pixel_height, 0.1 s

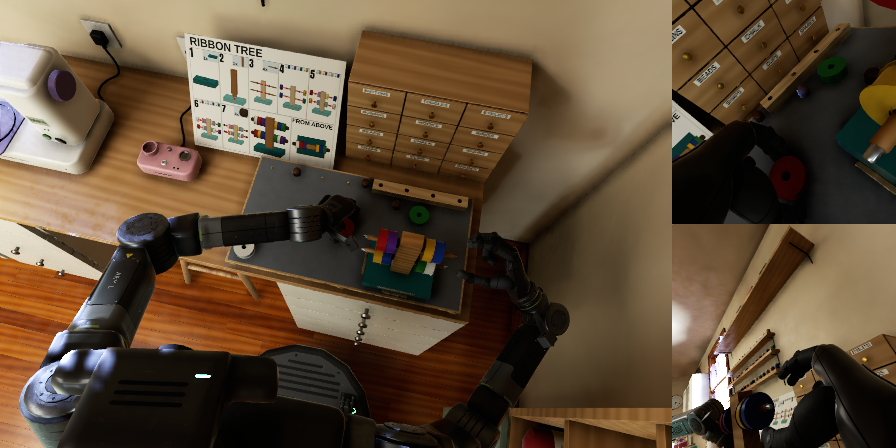R 270 848 280, -97 0 25, 16 -77 62, 58, tips 15 10 124, 23 83 126, 6 83 125, -10 40 66, -21 39 60. L 19 1009 415, 8 100 -5, -53 0 -85, 58, tips 15 -10 124, 24 -83 126, 6 -83 126, -10 -40 66, -22 -40 59. Base. Camera 1059, 0 92 39, 100 0 0

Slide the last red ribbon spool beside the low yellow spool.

R468258211500500500501t500500500i500500500m500500500r500500500l500500500 L343226050500500500499t500498500i500501500m500501500r500500499l501500499 B500500500
